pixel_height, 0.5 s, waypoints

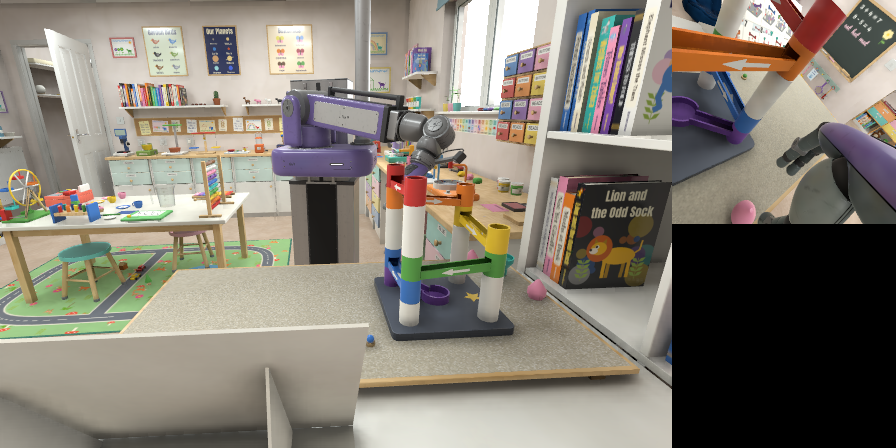R 169 251 830, 0 100 0, -88 0 -48, 50, tips 15 15 122, 23 80 123, 6 80 123, -9 31 78, -18 32 70. Base. Camera 415, -1 30 95, 100 2 0

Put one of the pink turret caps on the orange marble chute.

R400247078500499500501t500500500i500500500m500500500r500500499l500500501 B500500500
